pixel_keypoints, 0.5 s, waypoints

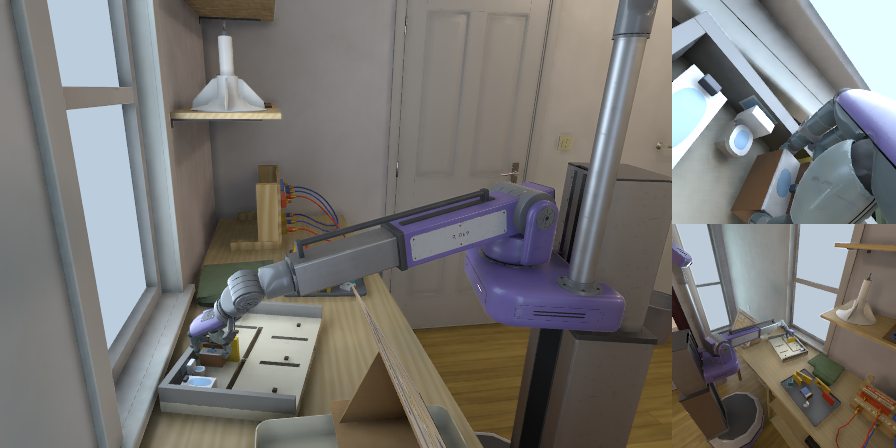R -300 308 1005, 2 83 55, -99 -6 12, 28, tips 15 13 122, 16 79 123, 6 34 78, -8 30 71, -17 31 64. Base. Camera 1471, 1 -95 -30

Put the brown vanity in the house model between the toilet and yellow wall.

R366641502381694503368693501t500504500i500495500m500500500r500500500l501500501 B500500500
